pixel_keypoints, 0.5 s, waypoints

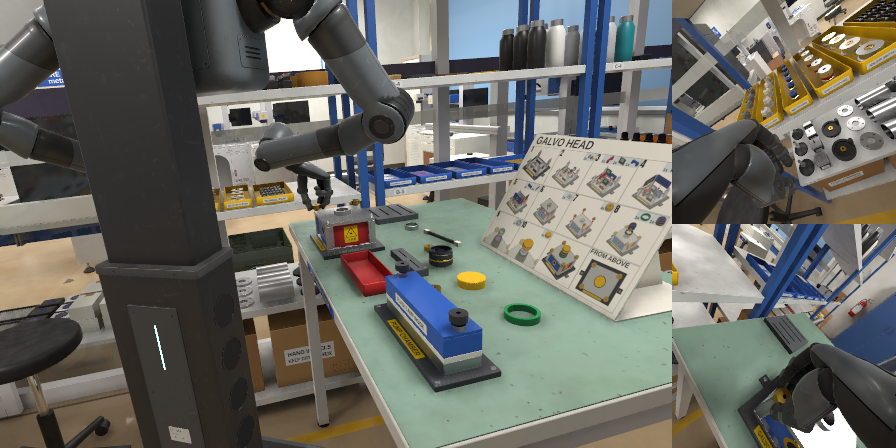R -60 -57 1195, 8 96 27, 81 -22 54, 19, tips 17 29 124, 25 65 124, 6 65 125, -13 40 67. L -536 -12 1256, 10 96 27, 46 20 -87, 12, tips 16 -32 123, 25 -61 124, 6 -61 125, -13 -40 67. Base. Camera 377, -8 -96 -28

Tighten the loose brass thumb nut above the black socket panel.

R474406500476470504482467497t501504499i500498500m500496498r500500500 L314434500t500500500i500500500m500500500r500500500 B500500500
